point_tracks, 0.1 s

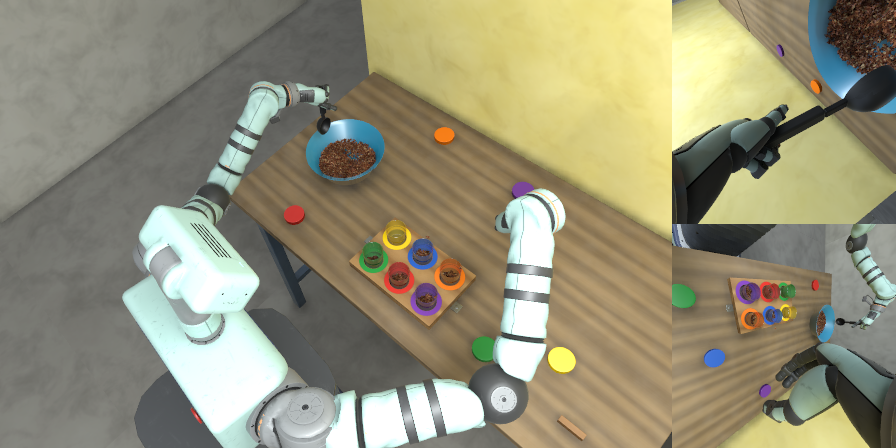R 373 13 1088, 69 17 70, -68 -17 71, 26, tips 13 20 104, 17 59 105, 4 59 105. L -26 -373 1503, 37 -56 74, -93 -26 27, 0, tips 55 -80 66, 19 -34 51, 4 -35 46. Base. Camera 1292, -13 -54 -83
0: (495.3, 219.2, 1.004)
1: (536.6, 231.8, 1.072)
2: (514.6, 227.7, 1.105)
3: (0.013, 0.020, 0.104)
4: (0.017, 0.059, 0.105)
5: (0.004, 0.059, 0.105)
10: (307.3, 102.7, 1.414)
11: (321.8, 84.3, 1.506)
12: (328.6, 85.7, 1.500)
13: (0.055, -0.080, 0.066)
14: (0.019, -0.034, 0.051)
15: (0.004, -0.035, 0.046)
base: (0.000, 0.000, 0.000)

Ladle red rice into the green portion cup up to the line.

0: (495.4, 219.2, 1.004)
1: (536.5, 231.9, 1.072)
2: (514.8, 227.8, 1.104)
3: (0.012, 0.020, 0.105)
10: (307.3, 102.8, 1.413)
11: (321.9, 84.5, 1.505)
12: (328.7, 85.9, 1.500)
13: (0.054, -0.080, 0.067)
14: (0.020, -0.036, 0.048)
15: (0.004, -0.039, 0.044)
